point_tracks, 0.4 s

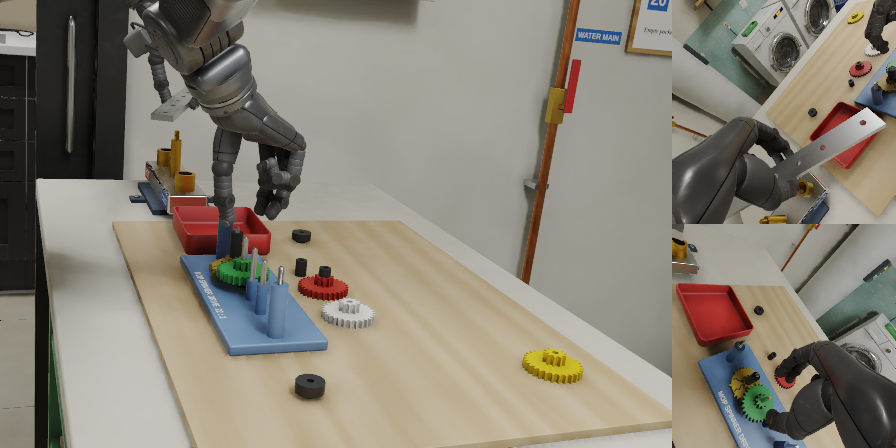R -95 -17 903, -10 96 28, 63 -15 76, 42, tips 15 18 124, 24 75 126, 7 75 125, -10 41 66, -22 39 59. L -214 -176 1151, -10 96 28, -99 -10 -4, 23, tips 15 -28 124, 24 -65 126, 6 -66 125, -10 -43 56, -22 -42 51. Base. Camera 355, 10 -96 -28
0: (255.5, 97.7, 0.870)
1: (226.4, 211.9, 0.880)
2: (267.1, 203.9, 0.926)
3: (0.015, 0.018, 0.124)
4: (0.024, 0.075, 0.126)
5: (0.007, 0.075, 0.125)
6: (-0.010, 0.041, 0.066)
7: (-0.022, 0.039, 0.059)
10: (185.3, 7.4, 1.118)
11: (165.1, 94.7, 1.151)
12: (196.0, 97.9, 1.152)
13: (0.015, -0.028, 0.124)
14: (0.024, -0.065, 0.126)
15: (0.006, -0.066, 0.125)
16: (-0.010, -0.043, 0.056)
17: (-0.022, -0.042, 0.051)
base: (0.000, 0.000, 0.000)

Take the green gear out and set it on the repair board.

0: (255.1, 103.5, 0.871)
1: (226.2, 217.2, 0.881)
2: (265.7, 209.5, 0.927)
3: (0.015, 0.021, 0.124)
4: (0.024, 0.072, 0.126)
5: (0.007, 0.073, 0.125)
7: (-0.021, 0.039, 0.059)
10: (185.4, 7.1, 1.118)
11: (170.8, 95.0, 1.151)
12: (190.7, 97.0, 1.152)
13: (0.017, -0.048, 0.118)
14: (0.022, -0.053, 0.122)
15: (0.006, -0.057, 0.121)
16: (-0.011, -0.044, 0.056)
